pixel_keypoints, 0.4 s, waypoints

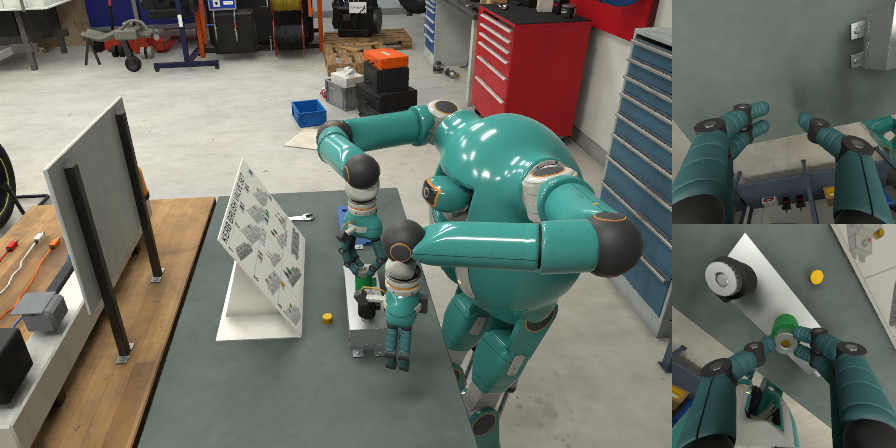R 63 98 1240, 5 87 49, -80 -26 54, 18, tips 0 -18 145, 12 17 146, -12 17 146. L 118 232 1000, 4 87 49, 26 -48 84, 31, tips 0 24 145, 12 -24 147, -12 -24 146. Base. Camera 830, -4 -87 -49

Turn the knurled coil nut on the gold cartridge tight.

R525494501527568500526559500t500510496i500493498m500492498 L565611500566675502562706498t500500500i500500500m500500500 B500500500
